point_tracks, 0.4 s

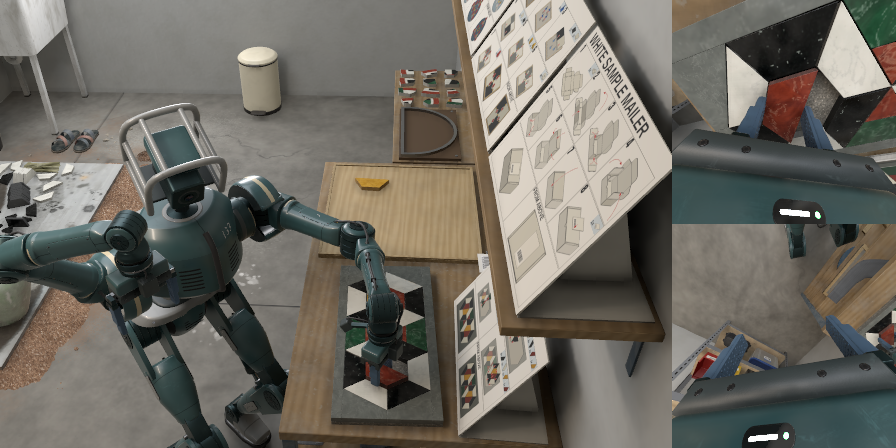R -376 177 1368, 3 79 61, 72 -44 53, 110. L 107 346 1587, 3 79 61, 54 -53 66, 48. Base. Camera 2130, -3 -79 -61
0: (135.6, 266.4, 1.294)
1: (119.1, 328.1, 1.333)
2: (175.3, 295.1, 1.402)
10: (381.3, 335.7, 1.514)
11: (387.9, 361.5, 1.610)
12: (373.3, 381.2, 1.565)
base: (0.000, 0.000, 0.000)

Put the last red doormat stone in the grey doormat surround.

0: (135.5, 266.3, 1.294)
1: (119.0, 328.0, 1.333)
2: (175.2, 295.0, 1.402)
10: (380.8, 336.3, 1.514)
11: (386.4, 363.4, 1.606)
12: (373.8, 380.4, 1.568)
